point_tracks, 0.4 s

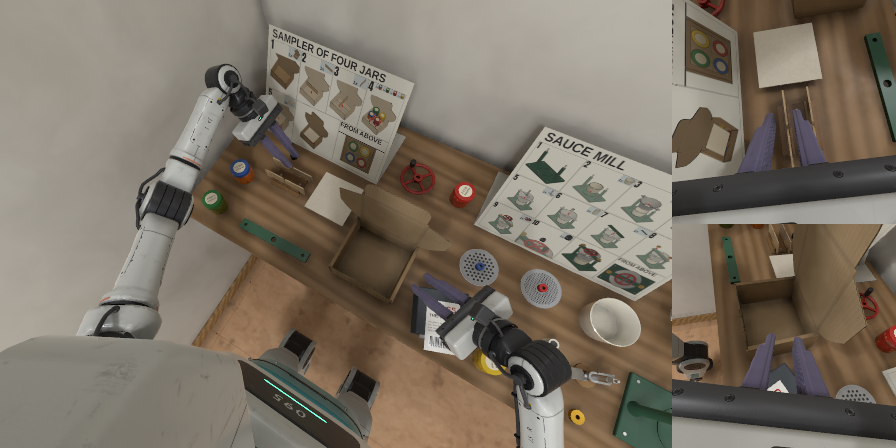R 191 133 670, -39 -29 87, 78 -60 16, 26. L -128 -184 865, 47 51 72, -50 82 -26, 26. Base. Camera 1624, -6 -33 -94
0: (464.5, 314.2, 0.565)
1: (414.6, 290.8, 0.667)
2: (430.4, 277.4, 0.674)
10: (262.4, 125.9, 0.778)
11: (285.0, 163.9, 0.859)
12: (294.0, 151.2, 0.871)
base: (0.000, 0.000, 0.000)

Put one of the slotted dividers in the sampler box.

0: (464.4, 313.8, 0.566)
1: (414.6, 290.5, 0.667)
2: (430.3, 277.1, 0.674)
10: (267.7, 137.6, 0.820)
11: (290.5, 172.8, 0.897)
12: (298.8, 160.5, 0.909)
